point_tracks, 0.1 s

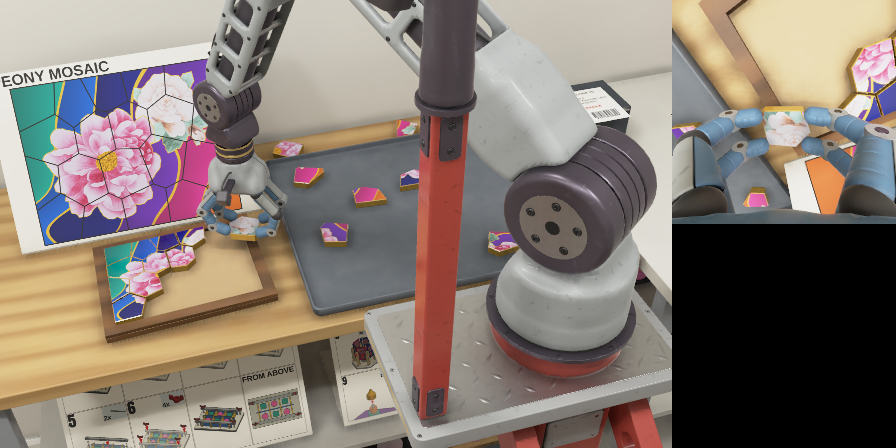R -149 8 1363, 4 77 63, -99 -6 15, 41, tips 18 -29 131, 18 28 130, -18 27 131, -18 -25 130. Base. Camera 903, -4 -78 -63
0: (236.8, 168.6, 1.288)
1: (263.1, 228.8, 1.359)
2: (227.6, 226.4, 1.368)
3: (0.018, -0.029, 0.131)
4: (0.018, 0.028, 0.130)
5: (-0.018, 0.027, 0.131)
6: (-0.018, -0.025, 0.130)
base: (0.000, 0.000, 0.000)

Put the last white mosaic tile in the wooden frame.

0: (213.6, 176.6, 1.278)
1: (236.8, 236.1, 1.352)
2: (209.6, 235.4, 1.356)
3: (0.018, -0.025, 0.129)
4: (0.018, 0.022, 0.128)
5: (-0.018, 0.020, 0.128)
6: (-0.018, -0.020, 0.129)
